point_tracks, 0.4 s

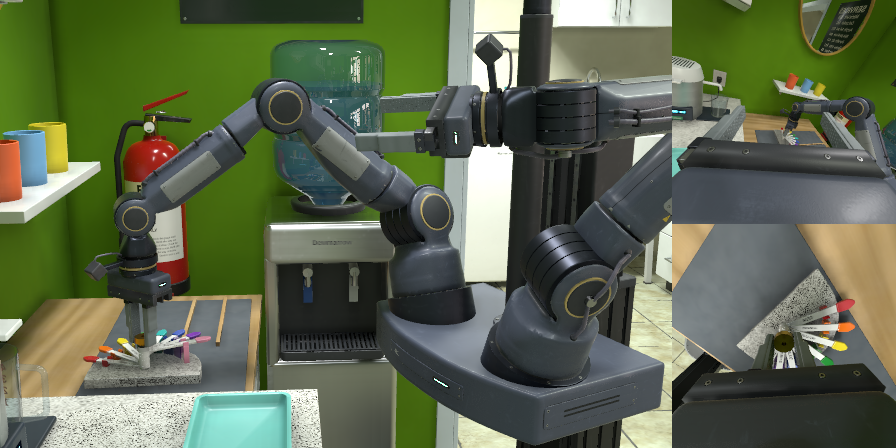R -343 200 1347, 0 97 24, -85 -12 51, 27. L 53 -127 949, -94 -1 33, 29 -50 82, 110. Base. Camera 600, 0 -97 -24
0: (137.2, 271.1, 1.318)
1: (151.3, 338.5, 1.335)
2: (132.2, 333.3, 1.359)
10: (474.0, 117.6, 0.909)
11: (389.9, 102.3, 1.002)
12: (364.0, 142.8, 0.896)
base: (0.000, 0.000, 0.000)

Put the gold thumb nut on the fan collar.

0: (137.6, 271.8, 1.320)
1: (154.8, 340.0, 1.332)
2: (129.7, 333.1, 1.364)
10: (473.7, 117.7, 0.909)
11: (389.6, 102.3, 1.003)
12: (363.7, 142.7, 0.896)
